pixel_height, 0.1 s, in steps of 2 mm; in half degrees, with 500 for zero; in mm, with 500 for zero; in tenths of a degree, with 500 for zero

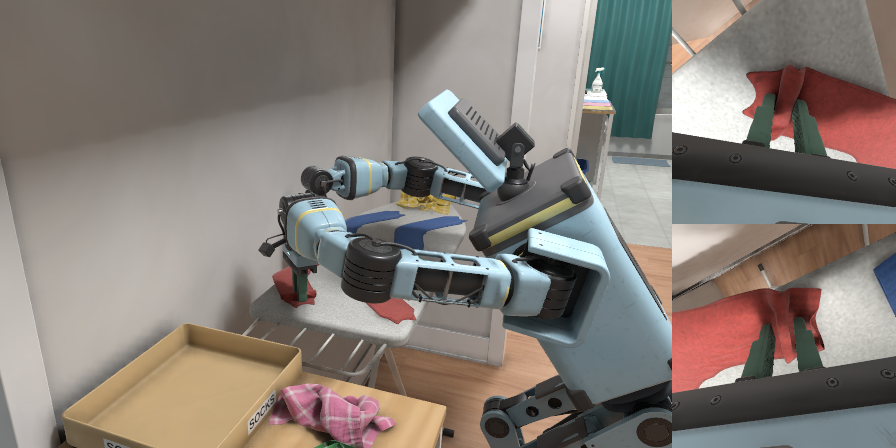R -53 572 1417, 0 100 -1, 56 0 83, 22. L -88 572 1158, -1 100 1, -38 -1 92, 21. Base. Camera 1466, 0 33 95, 100 1 0

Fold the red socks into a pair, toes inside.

R316253445500499499492 L298294445500500500493 B500500500
